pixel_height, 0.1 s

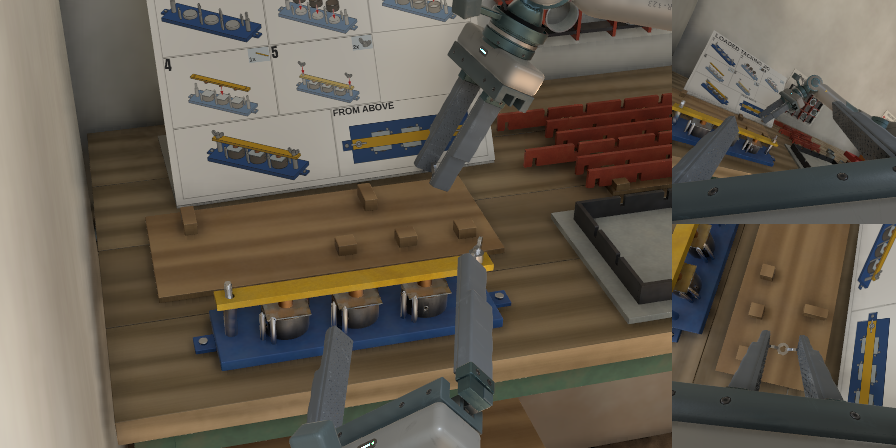R 110 671 1150, -47 87 -16, -32 0 95, 38. L 47 549 716, 11 -14 98, 75 -64 -17, 128. Base. Camera 740, -1 54 84, 100 1 0

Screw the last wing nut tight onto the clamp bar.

R394182080500519500491 L401310190 B500500500
